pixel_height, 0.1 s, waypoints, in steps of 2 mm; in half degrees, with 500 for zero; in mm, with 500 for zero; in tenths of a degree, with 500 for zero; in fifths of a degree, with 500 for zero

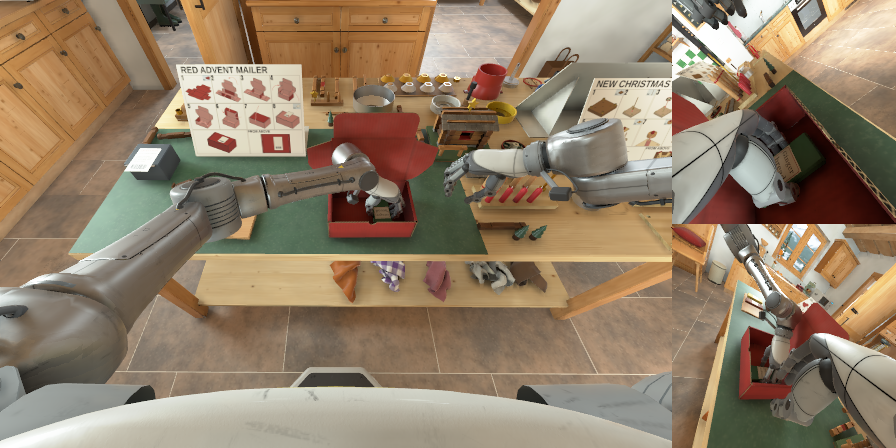R 292 462 413, -15 99 9, -85 -17 50, 30, tips 15 28 134, 25 74 136, 6 74 136, -12 75 132. L 142 646 498, 0 100 5, -100 0 0, 51, tips 13 -18 134, 24 -86 136, 6 -85 136, -11 -84 131. Base. Head 0 54. Camera 1427, 0 82 58, 100 0 0

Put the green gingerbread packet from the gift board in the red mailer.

R459194482500499499501t499500499i500501500m500501500 L381213389500500500498t500500500i500500500 B500500500
